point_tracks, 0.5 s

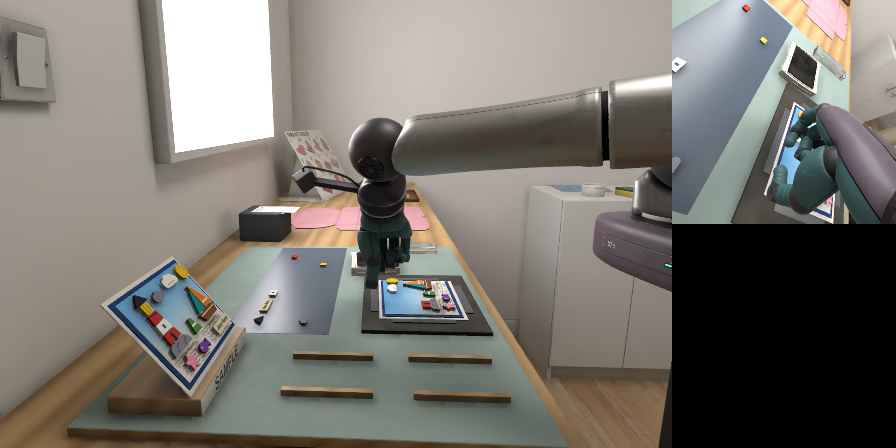R 58 95 714, 1 99 16, 15 -16 98, 13, tips 17 27 107, 17 67 108, 6 43 74, -10 40 66, -21 39 60. Base. Camera 1123, -2 -98 -22
0: (372.9, 207.3, 0.694)
1: (371.9, 288.2, 0.697)
2: (373.3, 281.9, 0.730)
3: (0.017, 0.027, 0.107)
4: (0.017, 0.067, 0.108)
5: (0.006, 0.043, 0.074)
6: (-0.010, 0.040, 0.066)
7: (-0.021, 0.039, 0.060)
base: (0.000, 0.000, 0.000)

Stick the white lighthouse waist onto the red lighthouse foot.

0: (287.3, 207.3, 0.742)
1: (287.9, 281.9, 0.755)
2: (292.6, 275.1, 0.786)
3: (0.017, 0.027, 0.106)
5: (0.006, 0.043, 0.075)
